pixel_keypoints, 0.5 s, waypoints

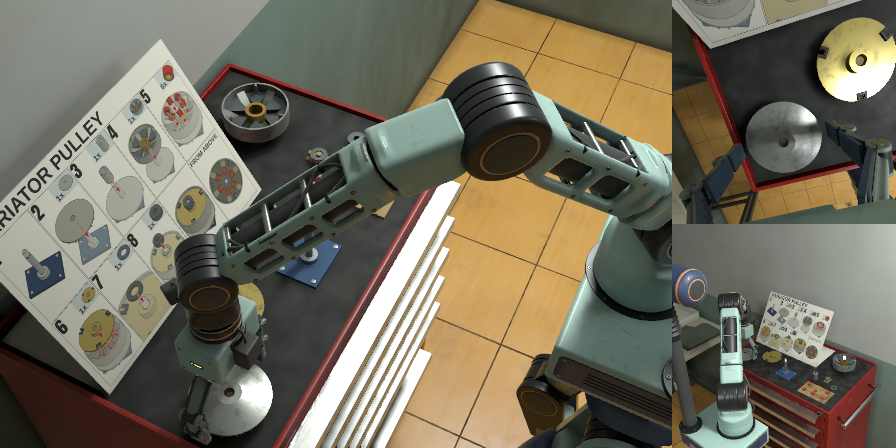R -144 230 1167, 0 63 78, 46 -69 56, 128. Base. Camera 1085, 0 -62 -78

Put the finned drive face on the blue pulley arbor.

R385685502369810508417699497 B500500500
